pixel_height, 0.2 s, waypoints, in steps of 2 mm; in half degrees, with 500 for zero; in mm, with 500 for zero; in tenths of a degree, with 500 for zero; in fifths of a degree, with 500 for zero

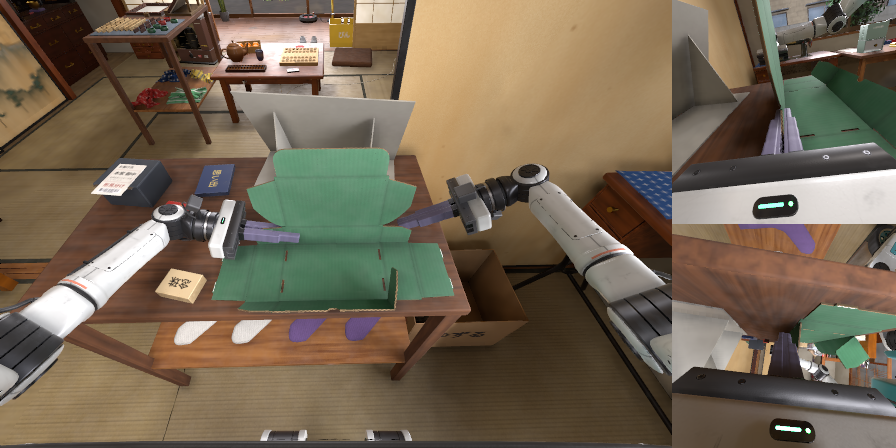R 158 474 398, -89 46 -3, 3 -1 -100, 0. L -95 480 369, 98 20 2, 2 1 -100, 3. Base. Head 0 50. Camera 1276, 0 77 64, 100 0 0

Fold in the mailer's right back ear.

R403233396501501499500 L293234397501500500498 B500500500 E499500
